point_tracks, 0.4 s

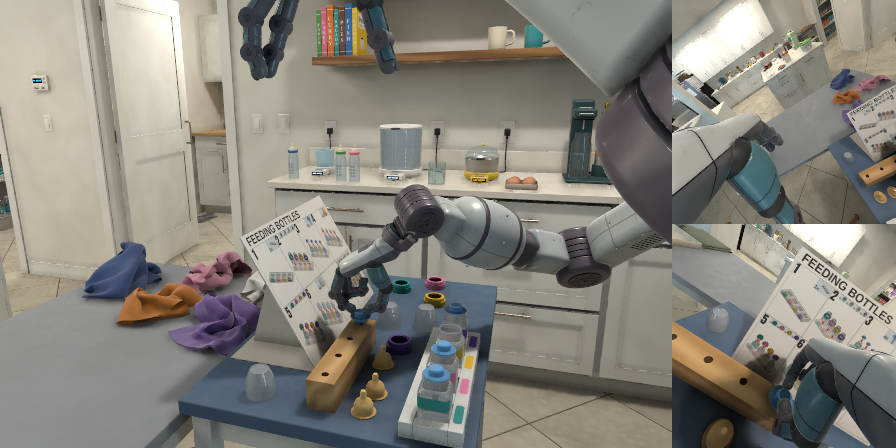R 51 186 1090, 2 97 25, -94 -7 32, 7, tips 24 37 134, 27 75 136, 9 55 81. L -13 -182 575, 2 97 25, 96 5 -28, 119, tips 22 14 152, 30 -130 154, 6 -130 154. Base. Camera 535, -2 -97 -25
0: (358.6, 257.3, 1.060)
1: (365.1, 312.2, 1.086)
2: (352.8, 310.7, 1.094)
3: (0.024, 0.037, 0.134)
4: (0.027, 0.075, 0.136)
5: (0.009, 0.055, 0.081)
10: (320.0, -59.9, 0.544)
11: (384.5, 57.0, 0.555)
12: (265.5, 61.5, 0.594)
13: (0.022, 0.014, 0.152)
14: (0.030, -0.130, 0.154)
15: (0.006, -0.130, 0.154)
base: (0.000, 0.000, 0.000)

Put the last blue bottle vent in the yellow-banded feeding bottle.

0: (358.4, 249.8, 1.056)
1: (363.5, 304.9, 1.083)
2: (354.3, 303.8, 1.089)
3: (0.025, 0.043, 0.131)
4: (0.028, 0.069, 0.134)
5: (0.009, 0.056, 0.079)
10: (320.0, -59.8, 0.545)
11: (384.4, 57.2, 0.555)
12: (265.4, 61.7, 0.594)
